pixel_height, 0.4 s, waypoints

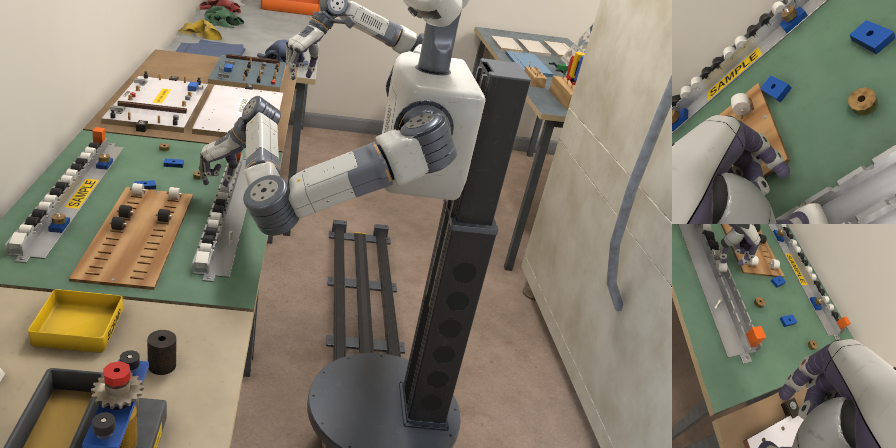R -32 588 1952, 0 100 0, -77 0 -63, 25, tips 15 19 124, 15 75 125, 6 43 74, -10 40 66, -21 39 59. L -212 771 1564, 1 100 1, 100 -1 0, 20, tips 15 -24 123, 15 -73 126, 6 -43 74, -10 -40 66, -21 -38 59. Base. Camera 813, 6 48 88, 99 -12 0

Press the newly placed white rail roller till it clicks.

R299074225500500500500t500501501m500500500r500500500l500500500 L195181059499500502517t500512502i500494500m500500500r500500500l501500500 B500500500
